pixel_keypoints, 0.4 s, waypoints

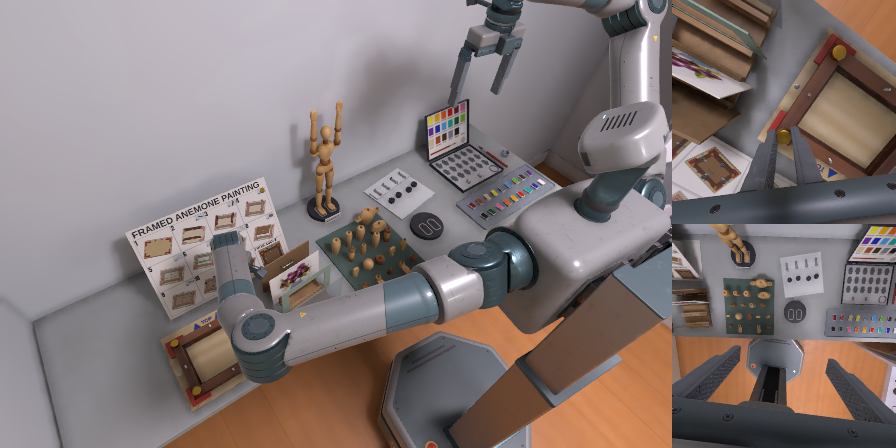R 344 -320 992, -4 65 76, 88 -33 34, 128. L -274 222 1171, -5 65 76, -23 74 -64, 21. Base. Camera 1132, 5 -65 -76

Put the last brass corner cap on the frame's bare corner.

R653235500 L399580506404617511406608500 B500500500
